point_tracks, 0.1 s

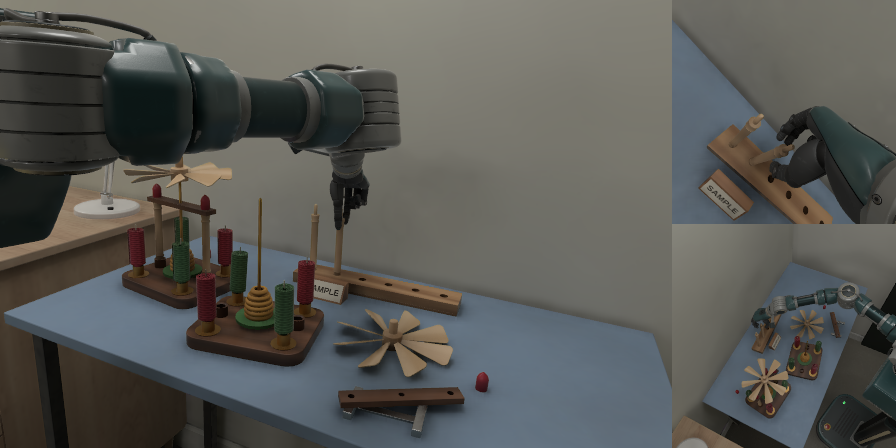R 9 -8 1082, -6 96 28, 16 -26 95, 32, tips 15 23 124, 24 70 125, 6 71 125, -10 40 67, -21 39 60. Base. Camera 1248, 6 -96 -28
0: (342.8, 165.5, 1.049)
1: (337.4, 222.5, 1.057)
2: (341.0, 216.4, 1.107)
3: (0.015, 0.023, 0.124)
4: (0.024, 0.070, 0.125)
5: (0.006, 0.071, 0.125)
6: (-0.010, 0.040, 0.067)
7: (-0.021, 0.039, 0.060)
base: (0.000, 0.000, 0.000)

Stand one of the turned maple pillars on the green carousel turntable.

0: (343.0, 165.5, 1.048)
1: (337.9, 222.1, 1.060)
2: (341.1, 216.7, 1.103)
3: (0.015, 0.028, 0.124)
4: (0.024, 0.065, 0.125)
5: (0.006, 0.066, 0.125)
